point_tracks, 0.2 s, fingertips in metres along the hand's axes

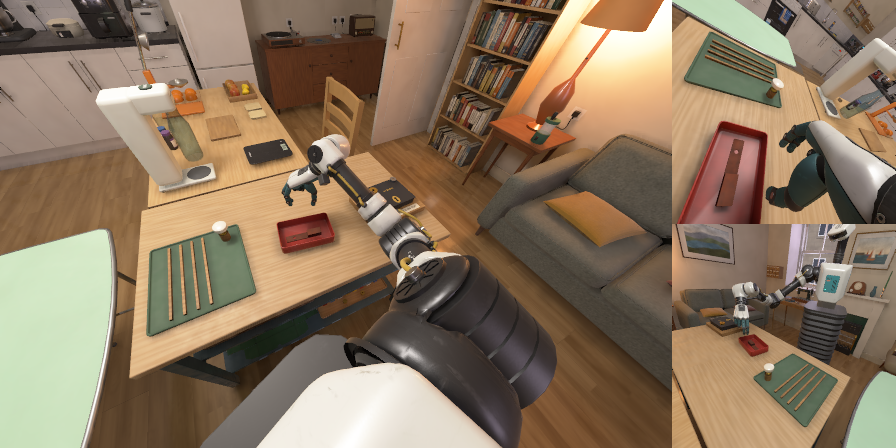R -116 -75 758, -3 65 76, -100 -7 2, 60, tips 15 10 124, 24 85 125, 6 85 125, -10 41 66, -21 39 59. Base. Head -47 48. Camera 1427, 3 -64 -77
0: (297.3, 171.7, 0.666)
1: (312.6, 201.6, 0.757)
2: (289.1, 200.0, 0.758)
3 thumb: (0.015, 0.010, 0.124)
4 index: (0.024, 0.085, 0.125)
5 middle: (0.006, 0.085, 0.125)
6 ring: (-0.010, 0.041, 0.066)
7 little: (-0.021, 0.039, 0.059)
base: (0.000, 0.000, 0.000)
head: (-0.814, 0.839)

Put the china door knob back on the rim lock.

0: (275.5, 174.7, 0.657)
1: (294.3, 205.2, 0.746)
2: (269.4, 202.1, 0.752)
3 thumb: (0.015, 0.007, 0.124)
4 index: (0.024, 0.087, 0.125)
5 middle: (0.006, 0.087, 0.125)
head: (-0.812, 0.839)
